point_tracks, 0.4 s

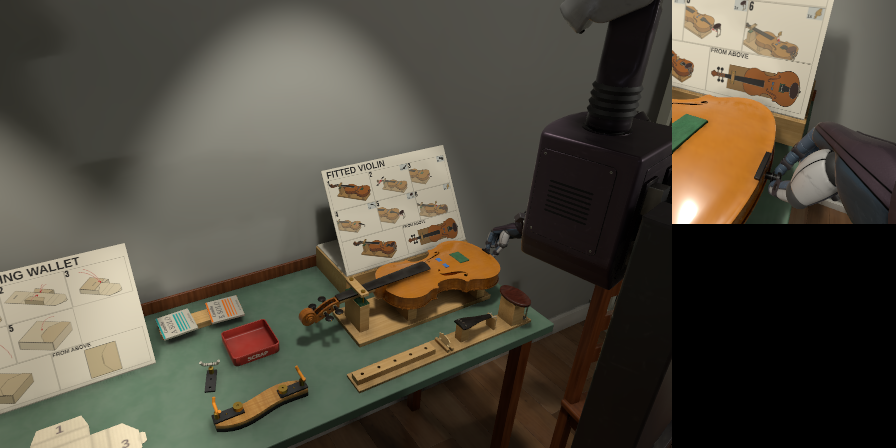R 450 89 1529, -44 89 13, -41 -33 85, 1, tips 12 31 104, 13 50 106, 6 38 53, -9 36 47, -19 35 43. Base. Camera 903, -1 -87 -49
0: (508.9, 216.7, 1.512)
1: (491.5, 254.7, 1.520)
2: (486.8, 252.0, 1.537)
3: (0.012, 0.031, 0.104)
4: (0.013, 0.050, 0.106)
5: (0.006, 0.038, 0.053)
6: (-0.009, 0.036, 0.047)
7: (-0.019, 0.035, 0.043)
base: (0.000, 0.000, 0.000)

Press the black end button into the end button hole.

0: (508.5, 216.8, 1.511)
1: (491.5, 255.0, 1.517)
2: (486.0, 251.9, 1.538)
3: (0.012, 0.027, 0.105)
4: (0.013, 0.053, 0.106)
7: (-0.018, 0.035, 0.043)
